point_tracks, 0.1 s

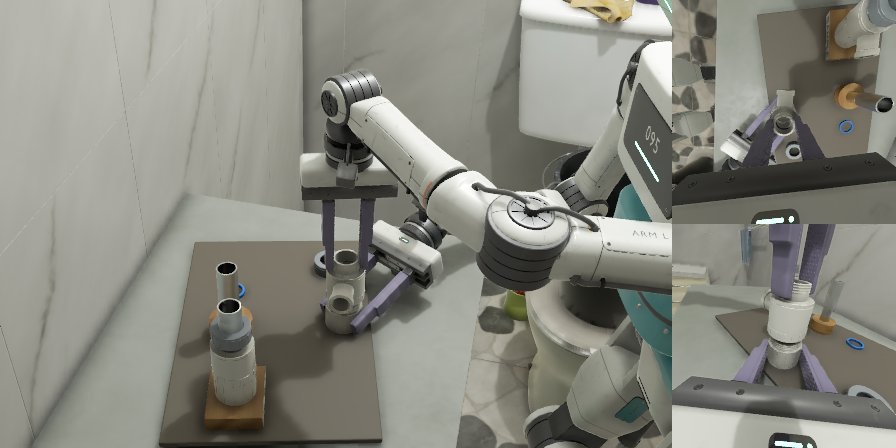R 11 138 1226, -67 64 -38, -72 -41 56, 54. L 15 49 1165, -2 81 58, -100 4 -8, 37. Base. Camera 852, 2 -81 -58
0: (392.5, 261.5, 1.272)
1: (359.9, 324.7, 1.206)
2: (325.1, 301.7, 1.247)
10: (347.4, 187.8, 1.095)
11: (325.4, 257.7, 1.163)
12: (364.7, 256.2, 1.167)
base: (0.000, 0.000, 0.000)

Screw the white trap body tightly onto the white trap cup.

0: (392.5, 261.9, 1.273)
1: (357.6, 323.6, 1.209)
2: (327.5, 303.7, 1.245)
10: (345.4, 189.8, 1.097)
11: (327.5, 259.4, 1.165)
12: (360.2, 257.9, 1.169)
